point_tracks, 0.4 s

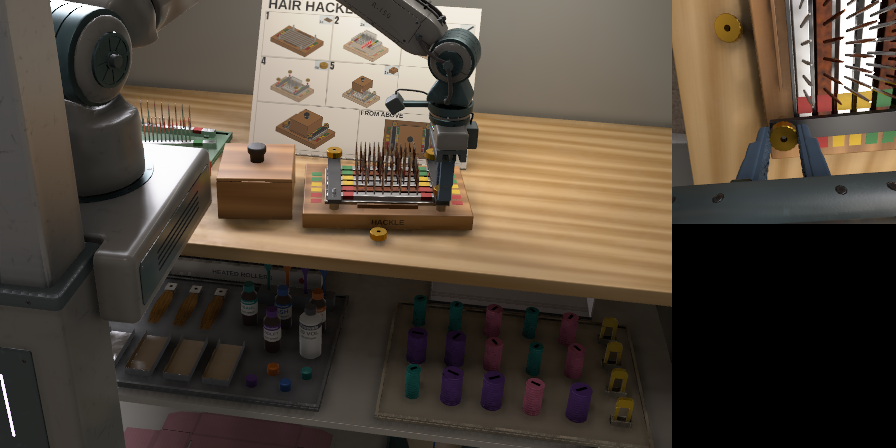R 175 -58 1420, -1 87 49, 0 -49 87, 26. Base. Camera 716, 2 -87 -49
0: (448.4, 119.0, 1.360)
1: (444.1, 194.0, 1.400)
2: (441.2, 181.1, 1.440)
base: (0.000, 0.000, 0.000)

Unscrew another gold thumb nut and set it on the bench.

0: (447.5, 118.9, 1.361)
1: (447.0, 189.0, 1.415)
2: (436.0, 185.8, 1.425)
base: (0.000, 0.000, 0.001)
